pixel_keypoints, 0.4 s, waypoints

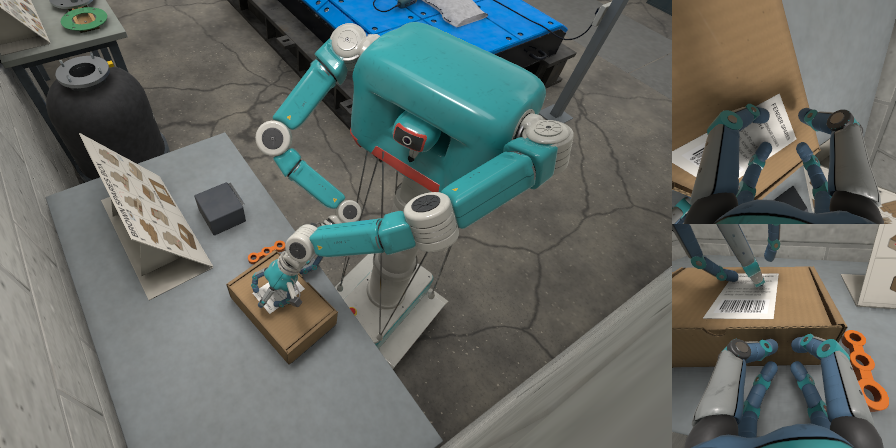R -116 117 1220, -70 71 -8, -30 -19 94, 25, tips 0 -18 123, 20 0 123, 0 20 123, -20 0 123. L -176 183 1102, -49 65 58, -30 49 -82, 46, tips 0 30 123, 30 0 123, 0 -29 123, -30 0 123. Base. Camera 1953, 5 -59 -80

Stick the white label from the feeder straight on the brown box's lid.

R487517497459566494455558501t500491503i504500501m500500500r500500500 L455561511430615509441589513t500500500i510500502m500495501r500500500 B500500500
